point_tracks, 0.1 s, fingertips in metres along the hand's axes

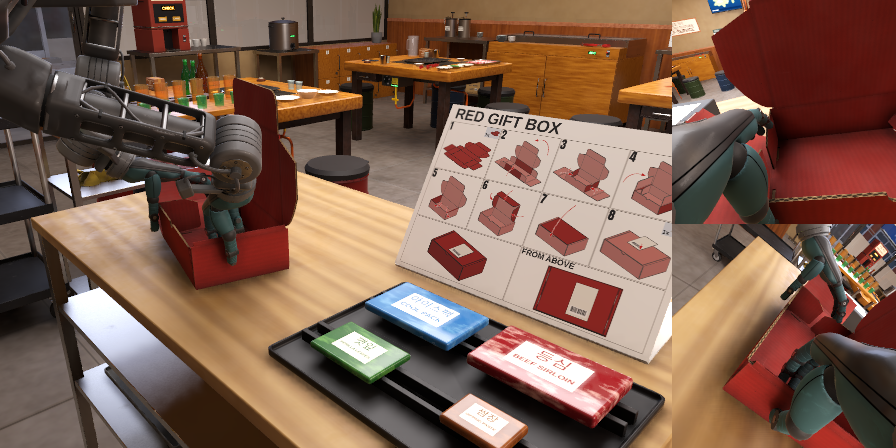R -178 50 945, 12 92 38, -48 -28 83, 30, tips 16 31 123, 23 77 125, 7 76 124, -10 41 62. L -298 -17 1111, 39 91 14, -70 39 -59, 96, tips -13 3 119, 21 -130 107, 4 -130 108, -13 -130 105. Base. Camera 1262, -1 -93 -37
0: (213.1, 185.1, 0.899)
1: (232.3, 258.4, 0.924)
2: (222.7, 248.6, 0.966)
3 thumb: (0.016, 0.031, 0.123)
4 index: (0.023, 0.077, 0.125)
5 middle: (0.007, 0.076, 0.124)
6 ring: (-0.010, 0.041, 0.062)
10: (155.0, 157.3, 1.094)
11: (155.3, 226.1, 1.076)
12: (206.7, 203.3, 1.145)
13 thumb: (-0.013, 0.003, 0.119)
14 index: (0.021, -0.130, 0.107)
15 middle: (0.004, -0.130, 0.108)
16 ring: (-0.013, -0.130, 0.105)
base: (0.000, 0.000, 0.000)

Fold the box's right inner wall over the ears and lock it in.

0: (212.1, 185.2, 0.904)
1: (232.4, 258.4, 0.922)
2: (223.9, 251.0, 0.962)
3 thumb: (0.015, 0.033, 0.123)
4 index: (0.023, 0.075, 0.125)
5 middle: (0.007, 0.075, 0.124)
6 ring: (-0.010, 0.041, 0.064)
10: (155.8, 158.1, 1.095)
11: (155.3, 226.8, 1.076)
12: (206.9, 204.6, 1.146)
13 thumb: (-0.013, 0.004, 0.119)
14 index: (0.020, -0.126, 0.109)
